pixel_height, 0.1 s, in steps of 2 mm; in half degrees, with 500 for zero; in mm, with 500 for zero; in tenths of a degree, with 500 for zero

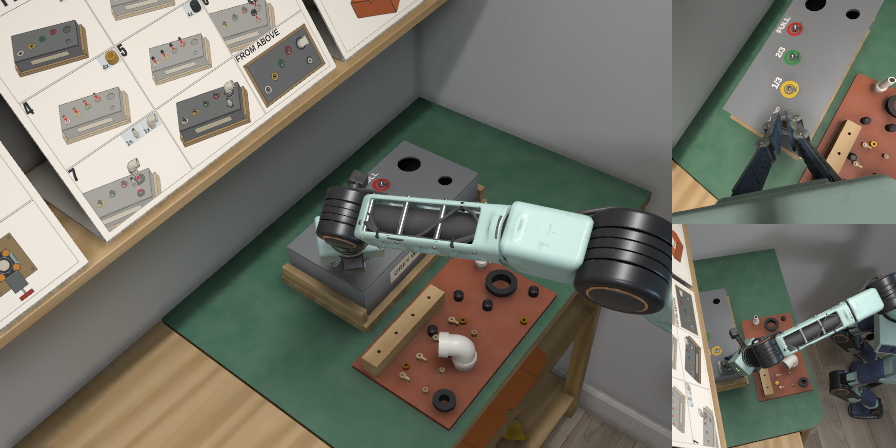R -62 951 853, -2 85 53, 100 -1 6, 10. Base. Camera 1871, -7 71 70, 100 10 0

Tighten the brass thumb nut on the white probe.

R353254460500492500515 B500500500
